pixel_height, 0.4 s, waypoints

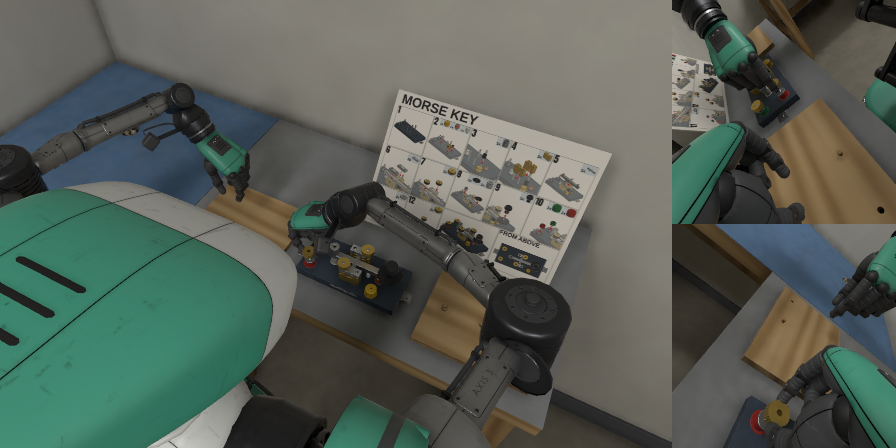R -50 786 590, 0 100 0, -87 0 50, 10, tips 15 29 124, 15 64 125, 6 45 63, -10 42 56, -22 42 50. L -224 756 721, 0 100 0, -87 0 50, 15, tips 15 -25 124, 15 -68 126, 6 -43 74, -10 -40 66, -21 -39 59. Base. Camera 849, 0 77 64, 100 -1 0

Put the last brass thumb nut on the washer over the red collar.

R308250059500500500490t501513496i502488496r500500500l500500500 L229192093500500500499t500500500i500500500m500500500r500500499l500500500
